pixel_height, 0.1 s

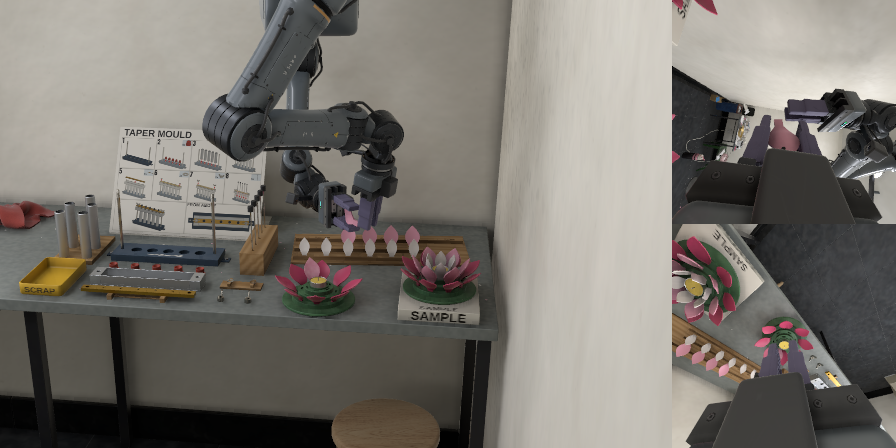R 74 658 1751, -12 98 16, -56 7 -83, 15. L 42 676 1820, 45 -1 -89, 0 -100 1, 37. Base. Camera 898, 0 36 93, 100 -1 0

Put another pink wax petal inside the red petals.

R364215240503513503500 L351216222500500500496 B500500500
